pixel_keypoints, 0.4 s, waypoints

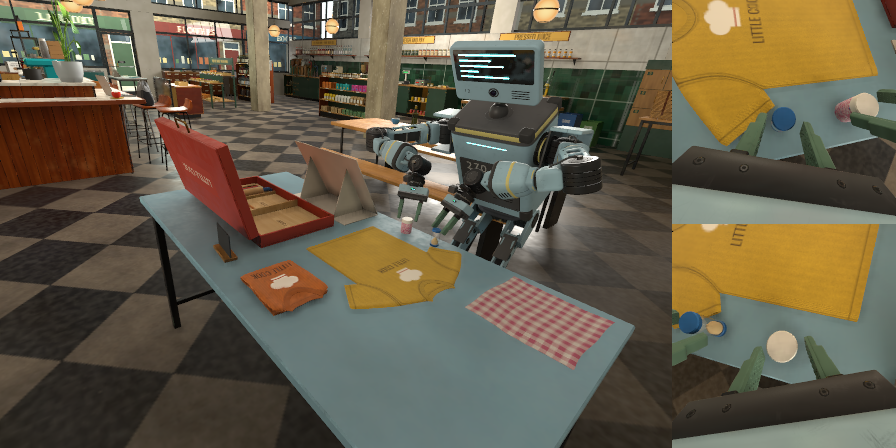R 279 -27 1364, -23 97 -4, -91 -21 36, 56. L 375 15 1266, -58 80 16, -31 -41 86, 47. Base. Camera 588, 4 -91 -41

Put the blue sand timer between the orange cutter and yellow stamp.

R576453500579500500560494500 L619473503593507503603519503 B500500500
